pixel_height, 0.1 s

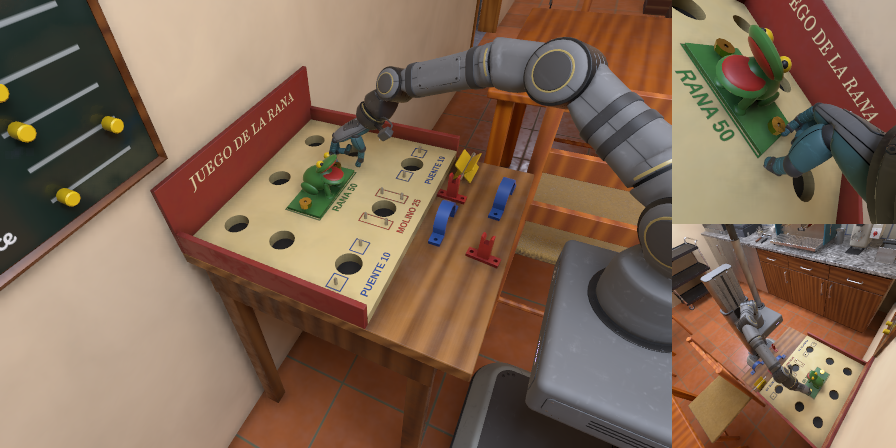R -17 577 781, 0 100 0, -97 0 23, 23, tips 13 16 104, 12 68 106, 5 36 62. Base. Camera 623, -5 70 71, 100 8 0

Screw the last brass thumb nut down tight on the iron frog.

R352167046500500500498t500500500i500495499m500500499 B500500500
